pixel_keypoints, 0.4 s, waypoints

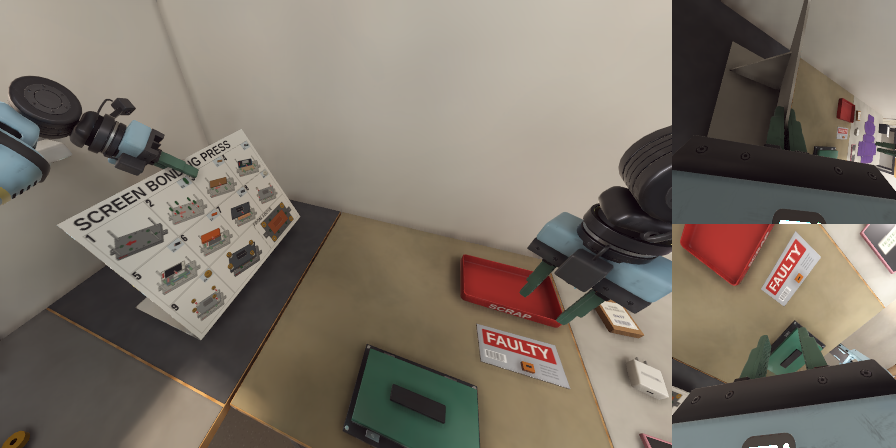R 306 112 346, 0 75 66, 53 56 -64, 40. L -317 -112 519, 59 29 75, 80 -16 -57, 3. Base. Head -3 41. Camera 537, 0 -75 -66

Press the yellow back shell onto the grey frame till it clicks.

R773527497688591498734638498 L176403362277447377273453389 B500500500
